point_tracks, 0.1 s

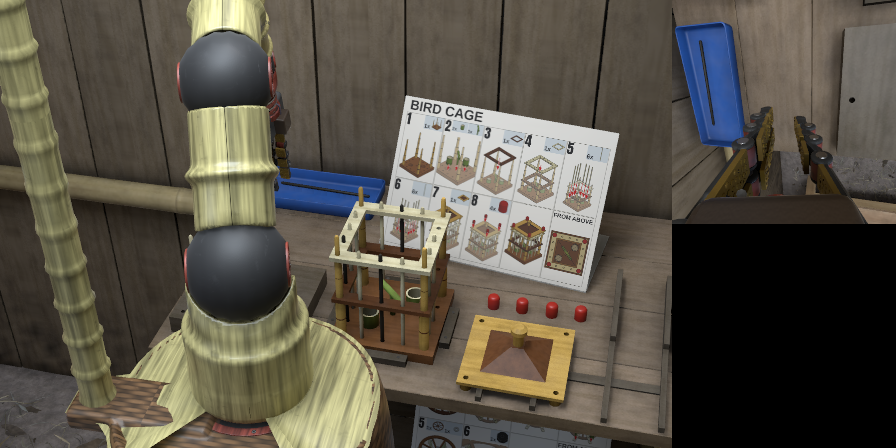R -116 -93 1994, 11 66 74, -27 73 -62, 24. Base. Camera 1261, -4 -81 -58
0: (264.6, 128.5, 1.905)
1: (277.8, 166.4, 2.008)
2: (270.8, 182.7, 1.980)
base: (0.000, 0.000, 0.000)

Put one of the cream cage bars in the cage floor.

0: (263.9, 130.2, 1.855)
1: (276.6, 172.6, 1.953)
2: (269.1, 188.3, 1.924)
